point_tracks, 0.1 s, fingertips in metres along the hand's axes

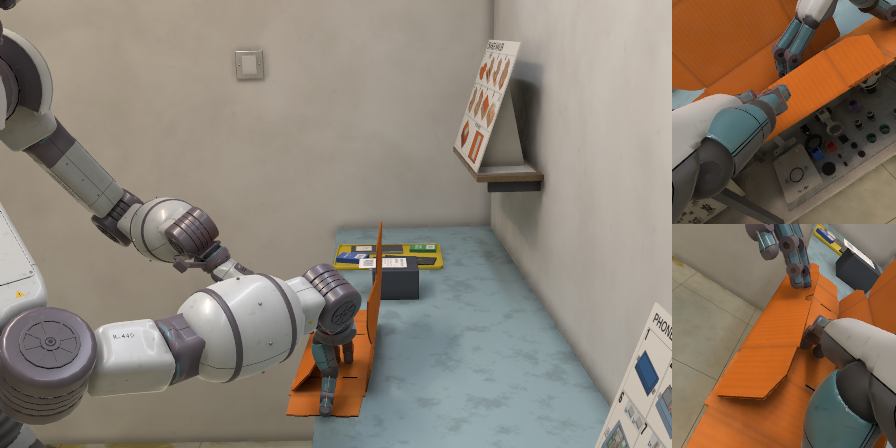R -3 301 1402, 7 97 25, 13 -25 96, 119, tips 21 -45 130, 30 159 130, 6 161 131. L -164 235 1580, 5 97 24, -99 3 11, 35, tips 73 -128 92, 38 -177 120, 6 -190 125. Base. Camera 1388, -3 -97 -24
0: (328.4, 327.9, 1.373)
1: (327.8, 408.5, 1.336)
2: (338.0, 373.1, 1.469)
3 thumb: (0.021, -0.045, 0.130)
4 index: (0.030, 0.159, 0.130)
5 middle: (0.006, 0.161, 0.131)
10: (249.4, 282.2, 1.552)
11: (240.8, 338.6, 1.583)
12: (267.5, 338.2, 1.577)
13 thumb: (0.073, -0.128, 0.092)
14 index: (0.038, -0.177, 0.120)
15 middle: (0.006, -0.190, 0.125)
base: (0.000, 0.000, 0.000)

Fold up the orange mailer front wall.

0: (327.8, 334.6, 1.381)
1: (326.5, 414.7, 1.335)
2: (335.1, 383.0, 1.471)
3 thumb: (0.021, -0.042, 0.131)
4 index: (0.030, 0.160, 0.130)
5 middle: (0.011, 0.144, 0.140)
10: (250.9, 283.6, 1.552)
11: (241.5, 339.7, 1.584)
12: (267.6, 339.7, 1.578)
13 thumb: (0.073, -0.127, 0.092)
14 index: (0.038, -0.177, 0.119)
15 middle: (0.006, -0.187, 0.130)
